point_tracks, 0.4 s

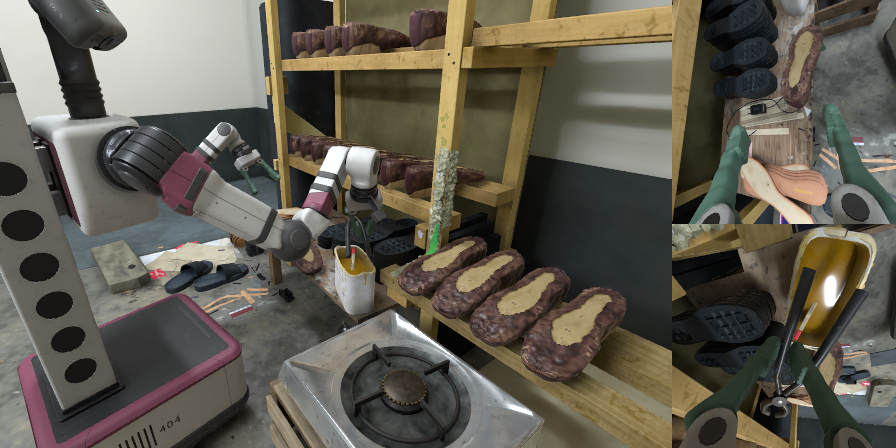R 74 17 958, 5 75 66, -99 11 -6, 11. L -247 -140 1263, 60 80 5, -65 52 -56, 90. Camera 558, -2 -92 -40
0: (362.9, 193.4, 0.878)
1: (368.4, 228.9, 0.959)
2: (356.9, 230.2, 0.957)
10: (243.9, 155.7, 1.258)
11: (252.6, 190.6, 1.233)
12: (276.3, 176.3, 1.294)

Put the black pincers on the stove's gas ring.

0: (367.6, 207.2, 0.800)
1: (371.3, 245.7, 0.878)
2: (363.1, 246.0, 0.878)
10: (243.8, 155.6, 1.257)
11: (252.5, 190.5, 1.232)
12: (276.2, 176.2, 1.294)
